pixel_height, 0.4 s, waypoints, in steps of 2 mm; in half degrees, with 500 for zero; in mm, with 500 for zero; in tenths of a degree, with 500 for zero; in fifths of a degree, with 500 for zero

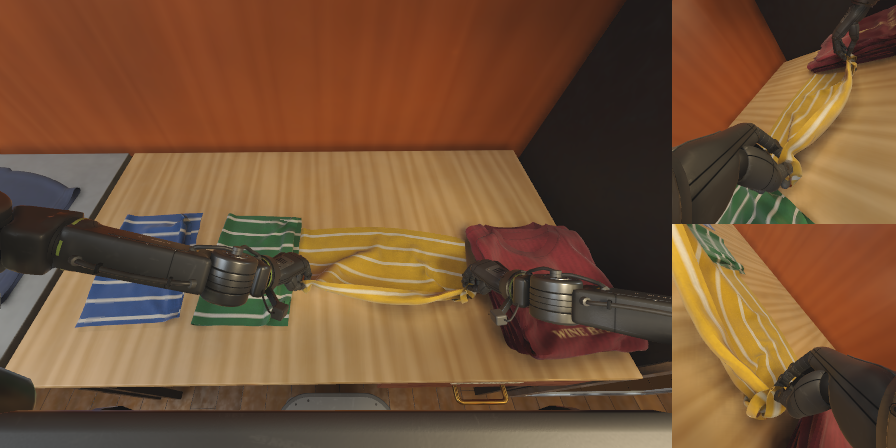R 310 611 256, 1 100 2, -32 -2 95, 0, tips 13 40 102, 19 48 106, 3 45 104, -11 41 103, -23 43 92. L -74 553 233, 10 99 -9, -55 -2 -83, 0, tips 15 -44 101, 18 -48 106, 4 -32 102, -11 -39 102, -23 -39 91. Base. Head 0 54. Camera 1480, 0 81 58, 100 0 0

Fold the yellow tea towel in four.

R469296427498502500500t506531476i497475487m501490494r500500500l500500500 L300297459498502502500t505472478i497526486m501505497r500500500l500500500 B500500500 E500500
